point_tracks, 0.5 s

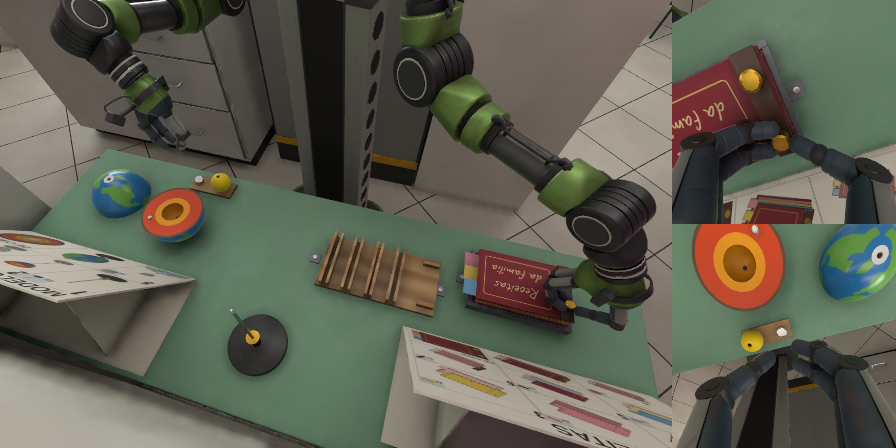R -346 -173 728, 1 55 84, -89 -37 26, 17, tips 0 -18 145, 12 16 146, -12 16 146. L 420 152 618, 2 55 83, 72 57 -39, 9, tips 0 13 129, 12 -13 131, -12 -13 131. Base. Camera 653, -1 -55 -83
0: (144.8, 92.5, 0.627)
1: (178.8, 144.2, 0.723)
2: (165.2, 138.8, 0.732)
3: (0.000, -0.018, 0.145)
4: (0.012, 0.016, 0.146)
5: (-0.012, 0.016, 0.146)
10: (611.8, 279.9, 0.518)
11: (576.1, 312.9, 0.612)
12: (560.1, 302.0, 0.624)
13: (0.000, 0.013, 0.129)
14: (0.012, -0.013, 0.131)
15: (-0.012, -0.013, 0.131)
base: (0.000, 0.000, 0.000)

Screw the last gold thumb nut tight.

0: (144.7, 92.5, 0.627)
1: (178.6, 144.2, 0.723)
2: (165.0, 138.8, 0.732)
4: (0.012, 0.017, 0.146)
5: (-0.012, 0.017, 0.147)
10: (612.9, 278.7, 0.516)
11: (580.7, 305.6, 0.617)
12: (555.8, 306.0, 0.617)
13: (0.000, 0.022, 0.129)
14: (0.012, -0.021, 0.130)
15: (-0.012, -0.021, 0.130)
